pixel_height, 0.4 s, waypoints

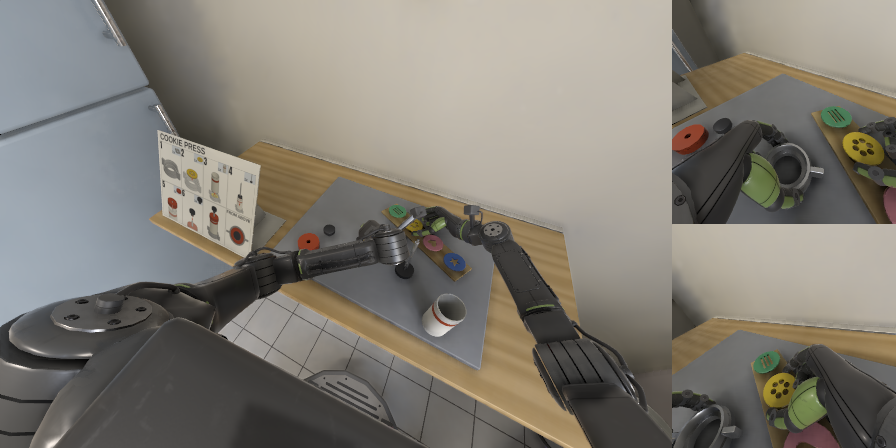R 255 551 469, -78 61 15, 18 0 98, 36, tips 15 13 124, 15 83 126, 6 43 73, -10 40 64, -22 39 58. L 140 554 409, 40 88 25, 60 -4 -80, 67, tips 15 -6 124, 24 -86 125, 6 -91 125, -10 -43 56, -22 -42 51. Base. Camera 591, 0 76 65, 100 0 0

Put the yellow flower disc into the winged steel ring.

R414223043500499500498t500501500i500499500m500500500r500500500l500500500 L381239036500500501485t500470496i499515499m500516498r500500500l500500500 B500500500
